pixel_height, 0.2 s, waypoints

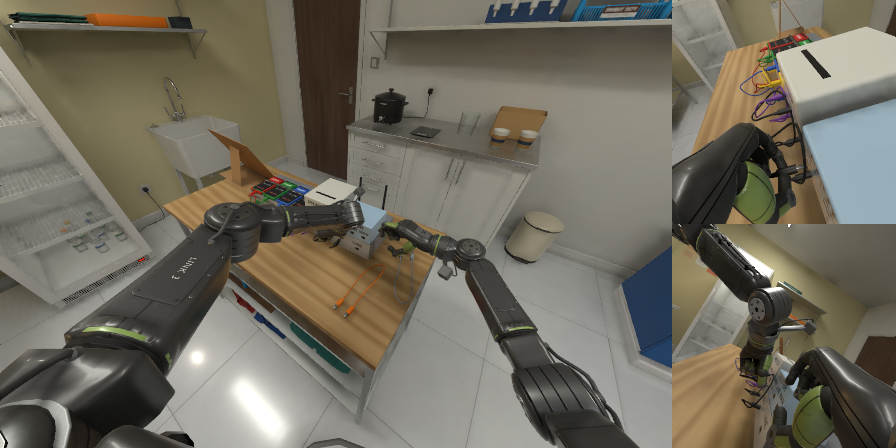R 144 472 489, -64 69 34, -51 -71 48, 17, tips 17 24 106, 17 70 108, 6 43 75, -10 41 66, -21 40 59. L -2 539 594, 24 92 30, 88 -7 -47, 0, tips 17 -36 106, 19 -54 108, 7 -45 63, -10 -42 56, -22 -42 51. Base. Head 16 39. Camera 628, 0 63 77, 100 0 0

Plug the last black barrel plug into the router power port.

R383242156500500500499t500500500i500501500m500500500l500500499 L335234090501500500500t504479487i505520486m500500500r500500500l501501501 B500500500
